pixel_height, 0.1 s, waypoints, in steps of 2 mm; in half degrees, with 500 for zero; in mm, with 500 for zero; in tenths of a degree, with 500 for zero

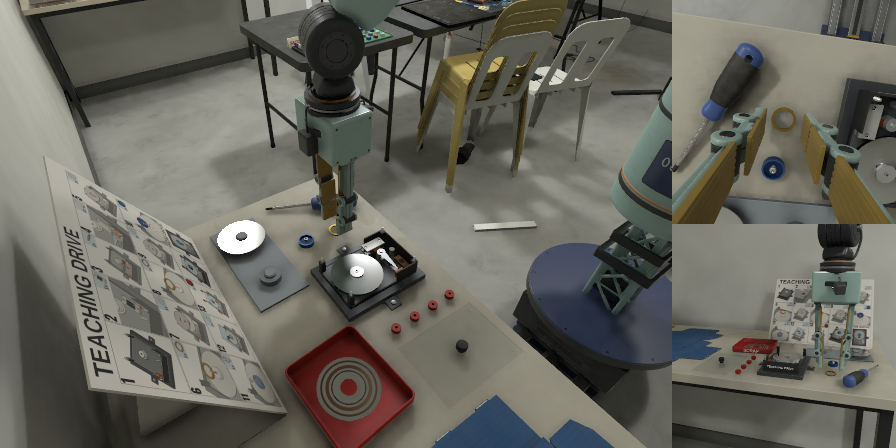R -13 536 604, 0 100 0, 55 0 -84, 44. Base. Camera 1360, -2 68 73, 100 3 0

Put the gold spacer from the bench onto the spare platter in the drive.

R335219405500500500500 B500500500
